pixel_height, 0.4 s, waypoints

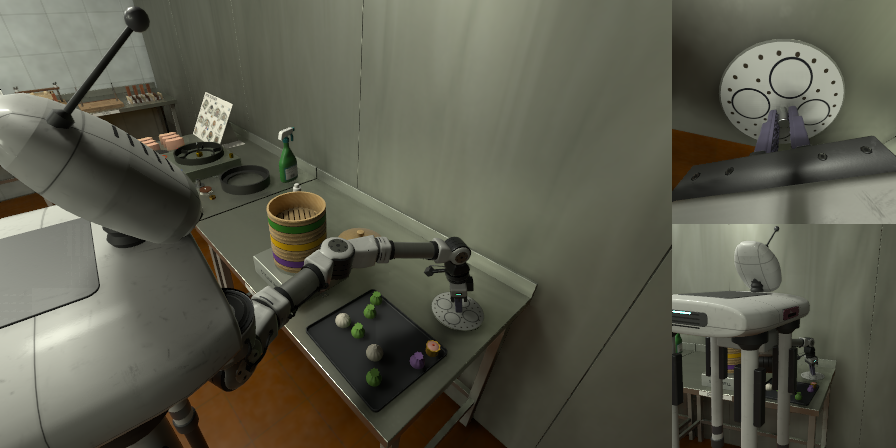R 390 838 774, 20 98 -5, 21 0 98, 15. Base. Camera 872, 0 56 83, 100 1 0

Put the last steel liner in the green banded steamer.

R452285113501501501485
